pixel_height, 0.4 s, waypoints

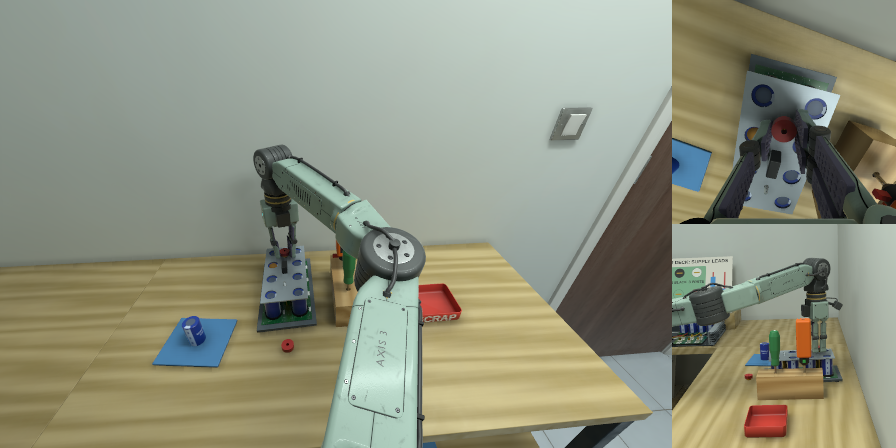R -141 447 598, 0 100 -1, 93 0 38, 26. Base. Camera 552, 0 52 85, 100 0 0

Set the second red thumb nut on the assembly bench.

R283248108501495500491 B500500500
